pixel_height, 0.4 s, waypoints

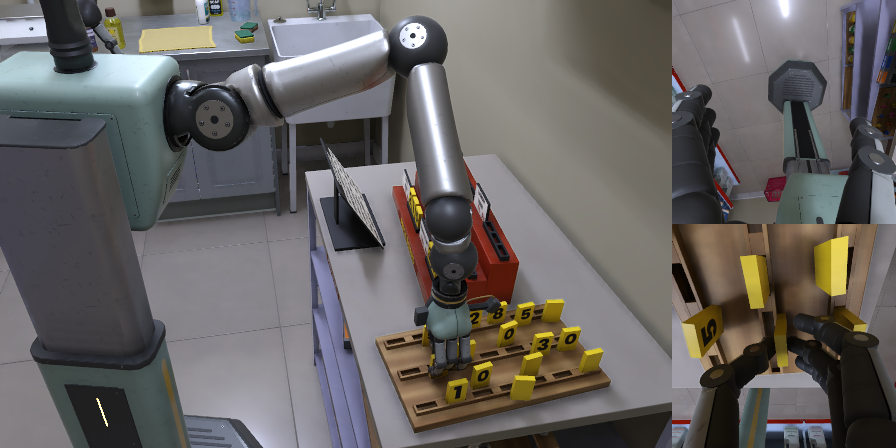R 189 819 739, 1 100 0, 26 -1 -97, 6, tips 0 -15 146, 23 18 147, 0 9 147, -23 18 147. L -555 456 1289, 0 100 0, 100 0 -9, 126, tips 0 76 145, 23 -74 147, 0 -74 147, -23 -74 147. Base. Camera 890, 0 57 82, 100 0 0

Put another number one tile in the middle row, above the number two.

R441348091500501500494t500506498i500501500m500490495r500501500 L090062433500500500500
